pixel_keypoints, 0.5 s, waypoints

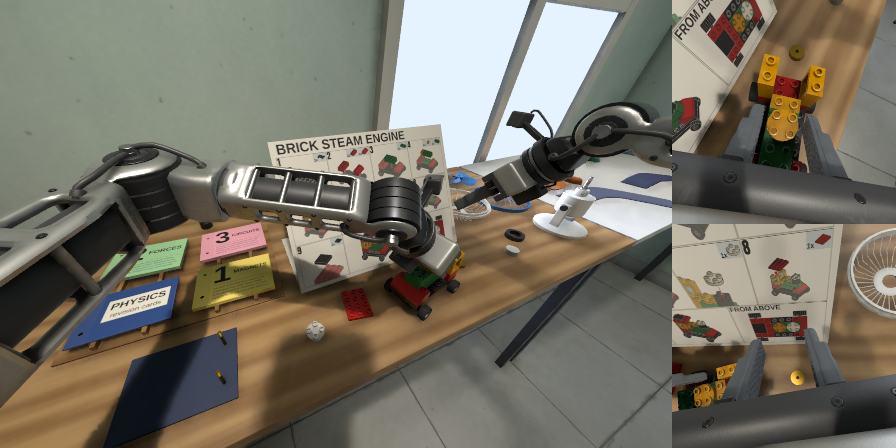R 273 -50 466, -35 33 88, 84 -31 45, 41. L 174 67 421, 52 40 76, 60 45 -66, 41. Base. Camera 1131, 0 -82 -57

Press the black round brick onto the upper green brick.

R696415500 L570476388607536411568506435 B500500500
